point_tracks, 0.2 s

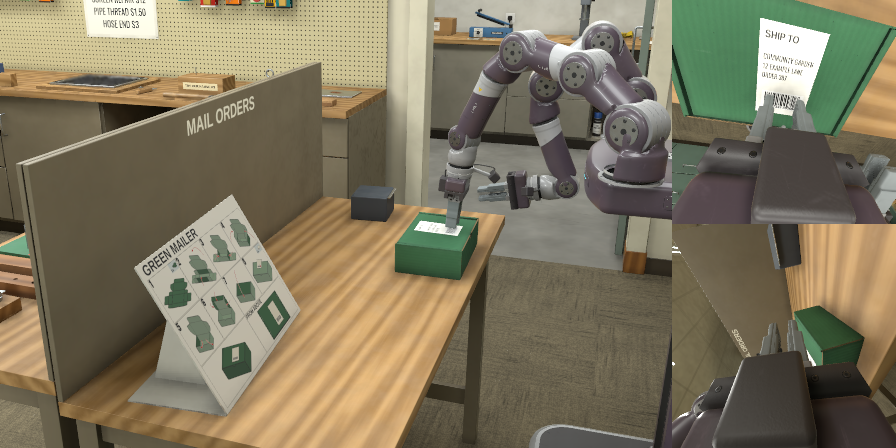R 404 -84 2077, -92 9 37, 20 94 26, 14. L 304 -8 1963, -7 93 36, 32 -32 89, 30. Base. Camera 752, -1 -94 -34
0: (526.3, 187.9, 2.032)
1: (481.0, 186.7, 2.072)
2: (482.8, 198.6, 2.082)
10: (457.9, 175.9, 1.919)
11: (453.5, 216.8, 1.985)
12: (449.9, 222.9, 1.941)
base: (0.000, 0.000, 0.000)

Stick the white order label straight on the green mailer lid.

0: (527.0, 185.3, 2.045)
1: (480.9, 176.9, 2.079)
2: (484.7, 202.6, 2.099)
10: (462.5, 166.0, 1.891)
11: (459.3, 206.0, 1.970)
12: (453.7, 215.6, 1.900)
